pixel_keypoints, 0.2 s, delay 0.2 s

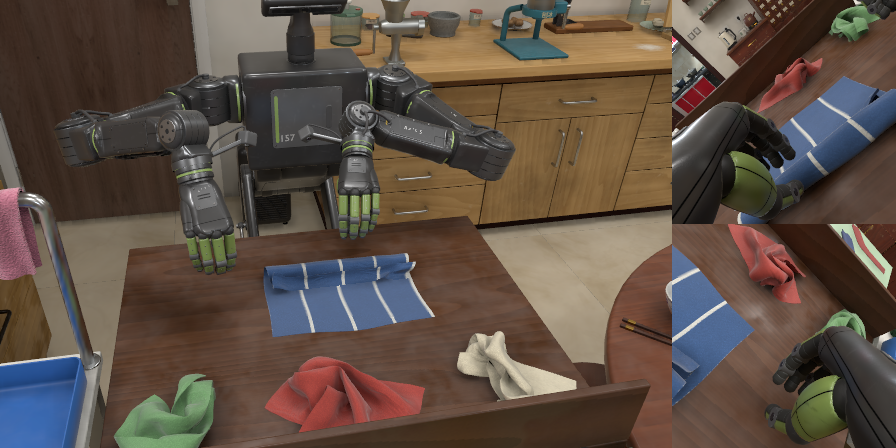R -193 59 1026, -1 81 58, 41 54 -74, 20, tips 15 29 124, 21 64 125, 4 64 125, -13 65 122, -27 67 109. L 21 10 1146, -4 97 24, 0 -24 97, 20, tips 15 -29 124, 21 -65 125, 4 -65 125, -13 -65 122, -27 -67 109. Base. Camera 1496, 1 -84 -54

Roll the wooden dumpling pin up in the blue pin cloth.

R357462496362544492368563491t500500500i500500500m500501500r500500500l499499500 L496415533495507518493511518t500500500i500500500m500501500r500500500l500500500 B500500500
